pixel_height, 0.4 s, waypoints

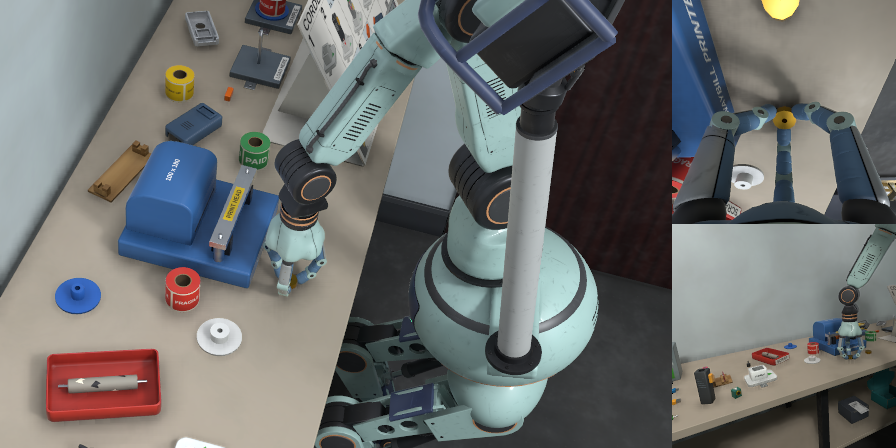R 101 1337 1107, 0 100 0, 72 0 -69, 21, tips 0 -19 147, 17 9 146, -16 9 147. Camera 1354, 10 73 68, 99 -13 0

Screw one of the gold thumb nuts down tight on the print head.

R290267044500493500484t500513493i483490490m518490489
